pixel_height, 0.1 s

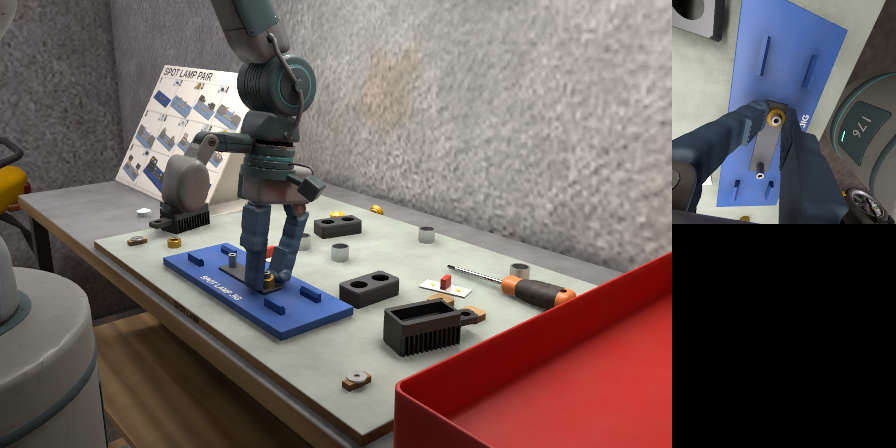R -101 316 763, -11 98 -14, -77 -17 -62, 21. Base. Camera 362, 0 30 95, 100 0 0

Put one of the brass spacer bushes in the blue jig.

R257278044500500500510 B500500500
